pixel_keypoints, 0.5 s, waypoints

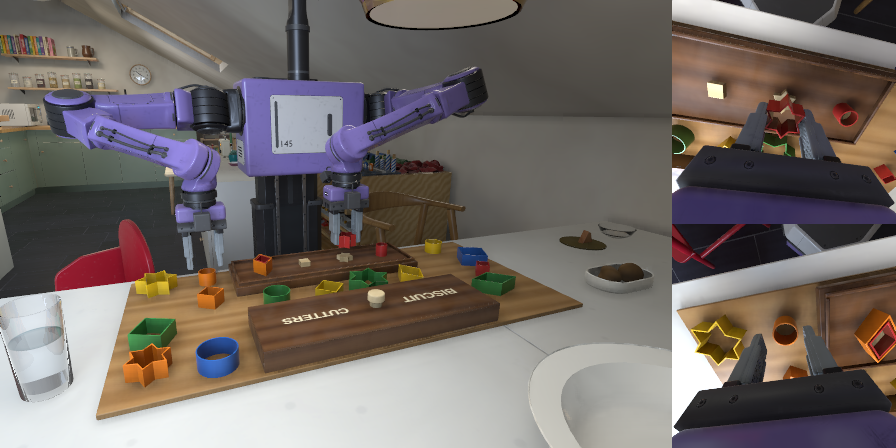R -279 78 835, -1 96 28, 93 -9 35, 50. L 23 31 918, 0 96 27, 93 -10 35, 43. Base. Camera 366, 1 -96 -27

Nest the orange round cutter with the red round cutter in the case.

R366493509355575510386569507 L508461508519533506497537510 B500500500
